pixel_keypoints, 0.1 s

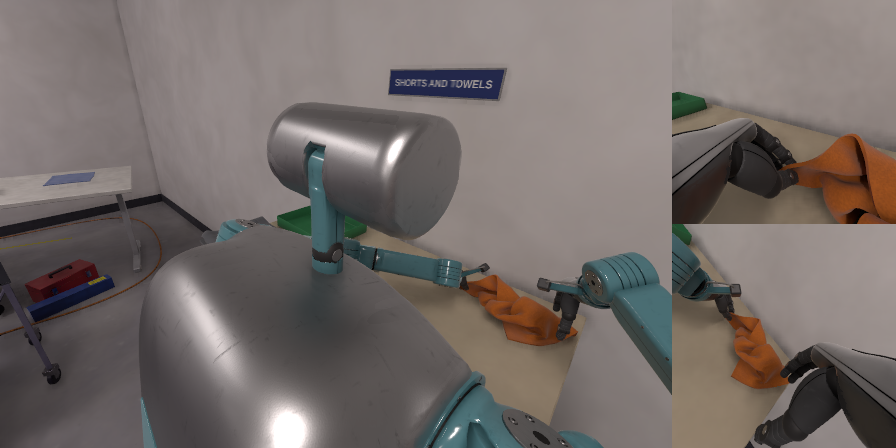R 480 204 648, 1 87 49, 52 -42 74, 70, tips 15 5 125, 21 88 125, 4 91 126. L 405 195 959, 60 66 45, 11 50 -86, 0, tips 16 -41 123, 23 -55 125, 4 -52 124. Base. Camera 1438, 2 -91 -42

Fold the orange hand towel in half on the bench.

R737574528716658530718624514t500502499i500496500m500496500 L605547513622588505620582505t502474488i496519491m501508496 B500500500
